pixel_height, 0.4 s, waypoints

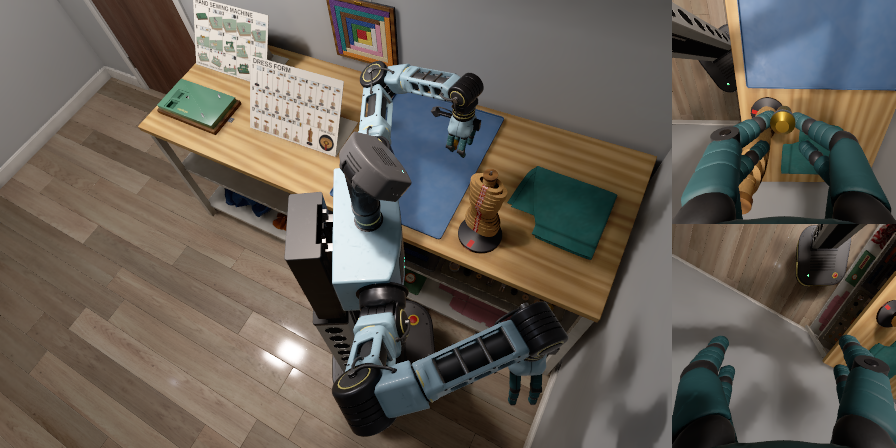R 195 1013 248, 0 100 0, 1 0 100, 112, tips 19 -66 131, 19 66 131, -19 66 131, -19 -66 131. L 181 1159 922, 0 100 1, 50 0 87, 13, tips 18 13 131, 19 -15 133, -19 -25 131, -19 25 131. Base. Camera 1504, -14 85 51, 99 16 0

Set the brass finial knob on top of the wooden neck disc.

R516364491500500500500i500500500m500500500 L484150411500518500488t500490496i500513495m500500500r500500500 B500500500
